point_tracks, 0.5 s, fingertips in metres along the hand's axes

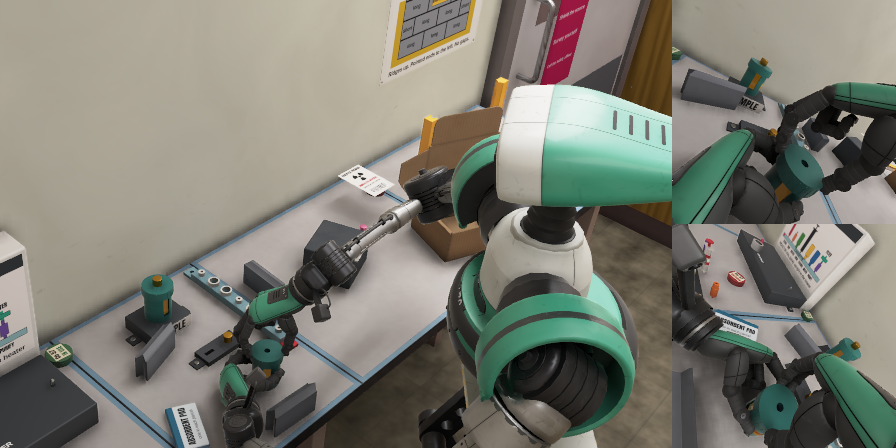R -126 227 1617, -9 81 58, -100 -7 -6, 49, tips 14 14 124, 24 76 125, 7 78 125, -10 43 56, -22 41 51. L -128 260 1640, 54 -16 83, 80 41 -44, 43, tips 16 -18 124, 24 -75 126, 7 -77 126, -10 -43 56, -22 -42 51. Base. Camera 1220, 9 -81 -58
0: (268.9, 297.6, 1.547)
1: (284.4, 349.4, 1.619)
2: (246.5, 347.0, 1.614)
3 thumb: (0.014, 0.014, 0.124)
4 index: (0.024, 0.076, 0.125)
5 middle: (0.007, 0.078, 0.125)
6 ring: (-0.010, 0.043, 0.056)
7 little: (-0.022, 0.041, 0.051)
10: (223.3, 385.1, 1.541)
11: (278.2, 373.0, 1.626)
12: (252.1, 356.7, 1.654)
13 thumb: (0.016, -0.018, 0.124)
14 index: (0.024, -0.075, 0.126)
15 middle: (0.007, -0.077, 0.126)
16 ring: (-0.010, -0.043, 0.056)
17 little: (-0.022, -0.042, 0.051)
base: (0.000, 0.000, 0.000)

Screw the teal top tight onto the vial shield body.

0: (269.0, 297.8, 1.549)
1: (280.4, 350.2, 1.618)
2: (251.3, 345.4, 1.621)
3 thumb: (0.022, 0.060, 0.108)
4 index: (0.022, 0.053, 0.119)
5 middle: (0.006, 0.056, 0.118)
6 ring: (-0.010, 0.044, 0.055)
7 little: (-0.021, 0.041, 0.051)
10: (223.5, 385.7, 1.540)
11: (274.9, 371.2, 1.630)
12: (255.0, 359.0, 1.650)
13 thumb: (0.021, -0.062, 0.107)
14 index: (0.021, -0.049, 0.118)
15 middle: (0.005, -0.054, 0.118)
16 ring: (-0.010, -0.043, 0.057)
17 little: (-0.021, -0.041, 0.051)
base: (0.000, 0.000, -0.001)
